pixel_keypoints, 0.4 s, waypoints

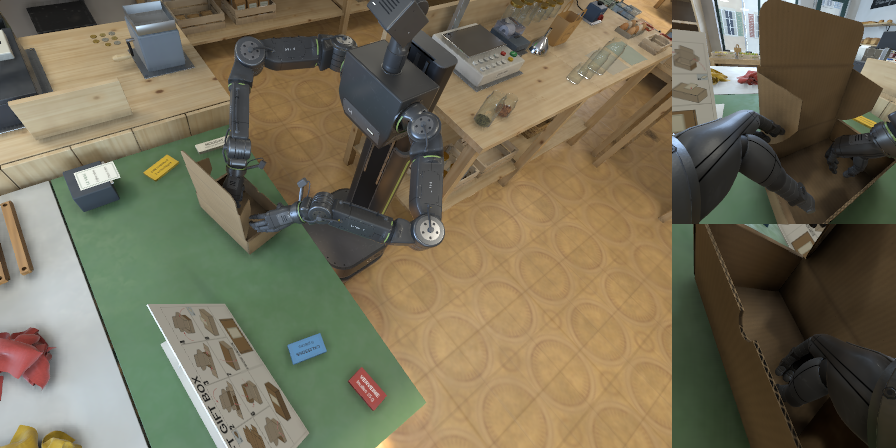R -337 -77 1199, -13 42 90, -22 87 -44, 12, tips 13 27 105, 18 52 105, 3 53 105, -10 52 102, -23 54 92. L -212 -36 1041, -55 -15 82, 77 -46 43, 81, tips 13 11 103, 18 -85 106, 4 -92 105, -11 -90 102, -23 -86 87. Base. Camera 1036, 16 -52 -84

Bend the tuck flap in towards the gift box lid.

R398444511405460514401477509t500500500i502524502m500508505r500500500l500500500 L456470442456463455427485455t500500500i501496498m500502500r500500500l500498499 B500500500
